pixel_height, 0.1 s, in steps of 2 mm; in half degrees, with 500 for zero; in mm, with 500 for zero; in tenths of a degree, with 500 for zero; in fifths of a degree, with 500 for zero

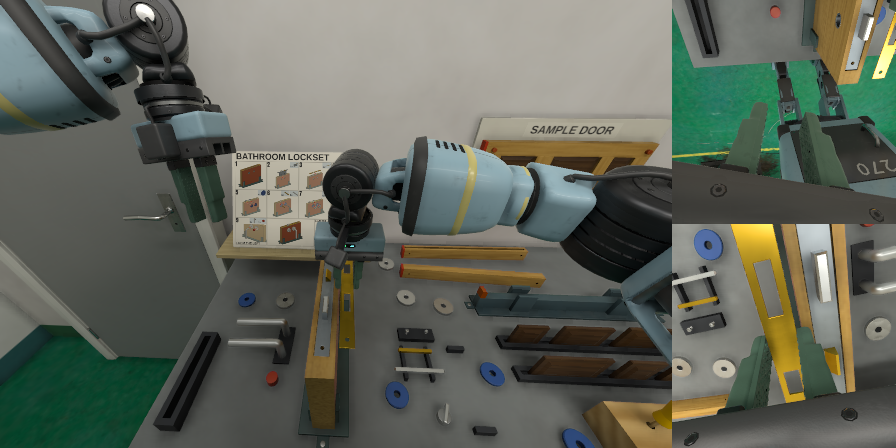R 21 349 315, -1 100 0, -100 -1 3, 23. L -180 177 285, 12 96 -27, 95 -19 -26, 28. Base. Head 2 35. Camera 1429, 0 57 82, 100 0 0

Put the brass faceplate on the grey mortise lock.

R332279540501501499478 L206212626500500500500 B500500500 E500500
